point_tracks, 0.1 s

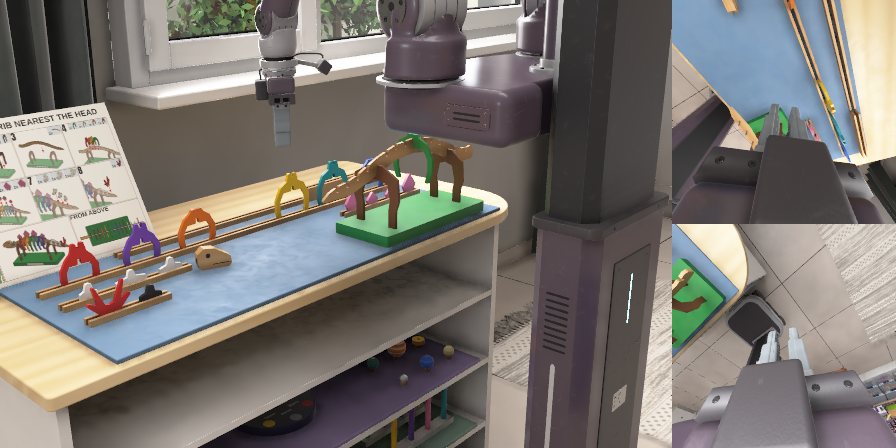R 501 -292 1721, 2 95 31, 95 -11 29, 16. L -102 -163 1575, 3 95 32, -13 -31 94, 16. Base. Camera 1280, -2 -95 -31
0: (579.1, 24.4, 1.684)
1: (567.1, 83.8, 1.716)
2: (582.3, 82.7, 1.727)
10: (278.3, 74.7, 1.537)
11: (281.0, 135.9, 1.592)
12: (282.3, 139.9, 1.558)
base: (0.000, 0.000, 0.000)

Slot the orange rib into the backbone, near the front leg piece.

0: (578.9, 24.3, 1.684)
1: (567.0, 83.8, 1.716)
2: (582.2, 82.7, 1.726)
10: (248.7, 86.9, 1.521)
11: (249.6, 148.4, 1.575)
12: (254.2, 152.4, 1.543)
